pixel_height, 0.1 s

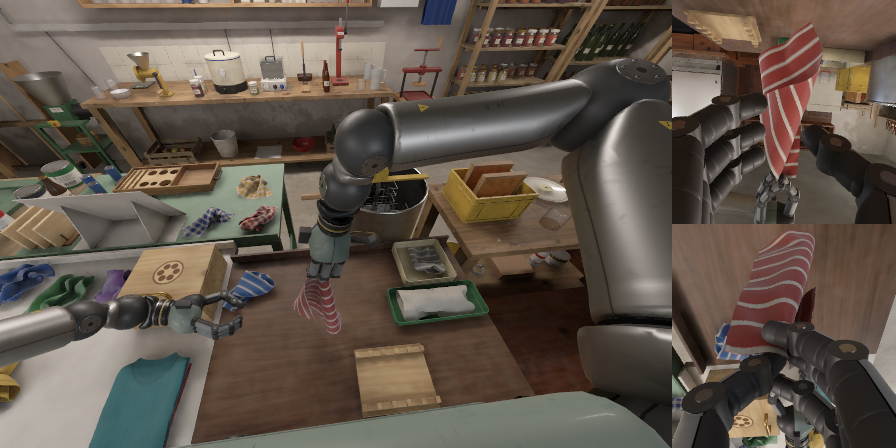R -34 431 265, -20 98 -3, 11 0 -99, 0, tips 0 -8 145, 23 -5 144, 0 9 150, -23 -6 144. L -259 589 233, 94 31 10, -11 1 99, 27, tips 0 23 145, 23 -21 147, 0 -21 147, -23 -21 147. Base. Camera 779, 0 73 69, 100 0 0

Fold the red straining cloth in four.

R319270348t500512494i500501500m500486494r500501500 L236313190500500500499t500500500i500500500m500500500r500499500 B500500500
